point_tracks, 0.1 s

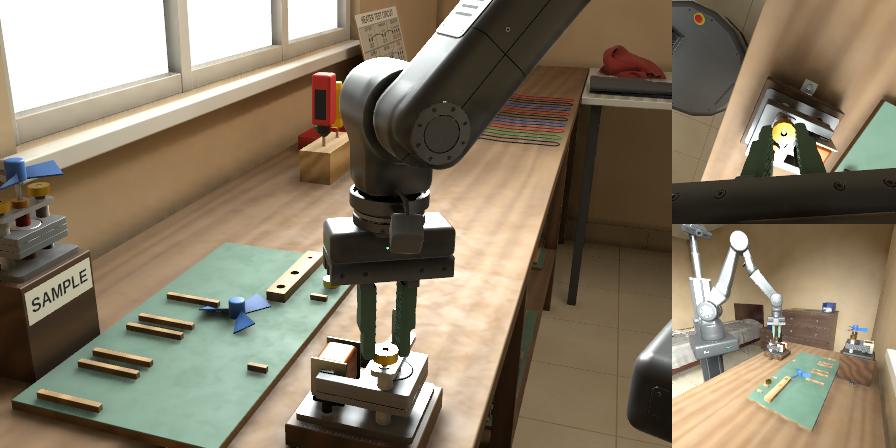R 46 112 691, 0 94 35, -99 6 -16, 22. Base. Camera 466, 0 -94 -35
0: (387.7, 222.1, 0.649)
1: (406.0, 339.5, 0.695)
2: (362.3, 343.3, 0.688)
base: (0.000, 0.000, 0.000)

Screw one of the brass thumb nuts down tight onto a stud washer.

0: (387.4, 222.9, 0.649)
1: (394.5, 343.9, 0.688)
2: (373.9, 340.5, 0.694)
